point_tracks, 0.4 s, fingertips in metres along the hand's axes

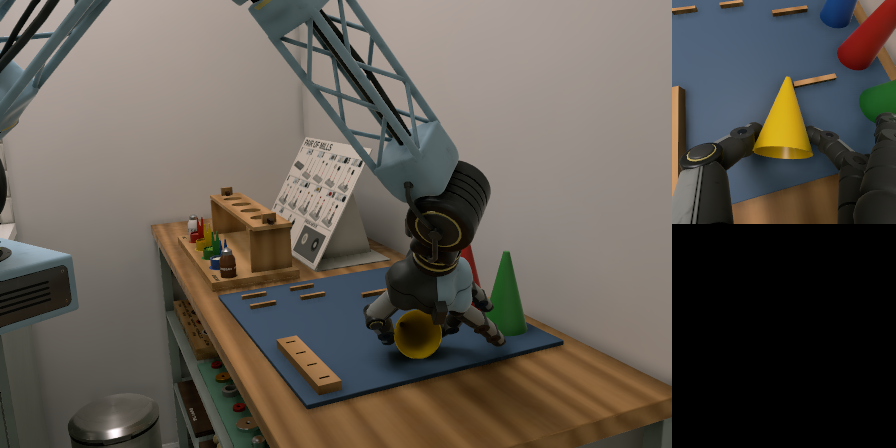R 119 161 939, -5 66 75, 99 -7 12, 53, tips 0 -40 176, 30 119 162, 0 36 178, -30 119 162. Base. Camera 411, -4 -97 -22
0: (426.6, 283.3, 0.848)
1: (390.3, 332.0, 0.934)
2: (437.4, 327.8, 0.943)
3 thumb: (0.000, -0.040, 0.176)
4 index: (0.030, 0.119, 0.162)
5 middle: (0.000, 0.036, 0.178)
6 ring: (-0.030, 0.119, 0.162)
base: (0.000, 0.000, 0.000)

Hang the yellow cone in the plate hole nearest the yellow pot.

0: (412.8, 221.5, 0.856)
1: (383.0, 275.1, 0.942)
2: (420.1, 272.2, 0.949)
3 thumb: (0.000, -0.027, 0.173)
4 index: (0.030, 0.107, 0.170)
5 middle: (0.000, 0.017, 0.173)
6 ring: (-0.030, 0.107, 0.170)
